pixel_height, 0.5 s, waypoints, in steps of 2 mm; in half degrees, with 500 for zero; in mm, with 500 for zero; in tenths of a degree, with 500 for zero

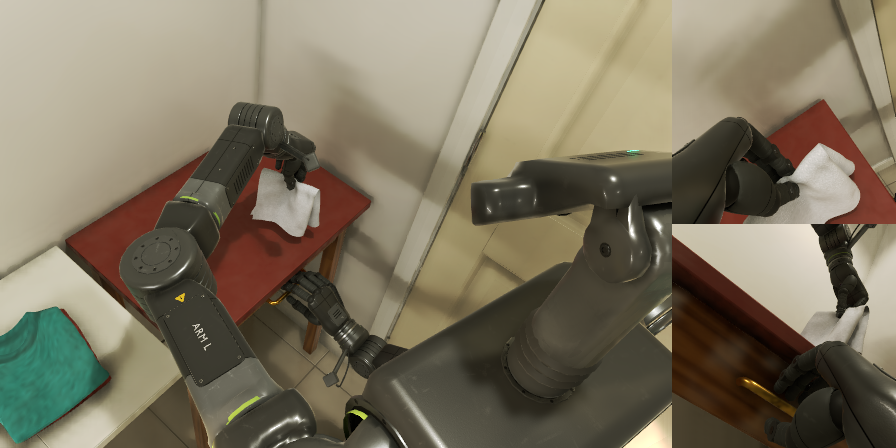R 43 1003 638, -74 34 58, -27 -94 21, 26, tips 15 26 124, 21 67 126, 4 67 125, -13 68 122, -28 70 109. L 27 765 745, 0 100 0, -59 0 -81, 0, tips 15 -38 125, 21 -52 126, 4 -51 126, -13 -47 122, -28 -49 110. Base. Camera 1699, 11 76 64, 99 -14 0

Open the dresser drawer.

R287291346500500500501t500500500i500500500r500500500l500500500 L293180467t502478491i499513495m500506497r500499500l500500500 B500500500
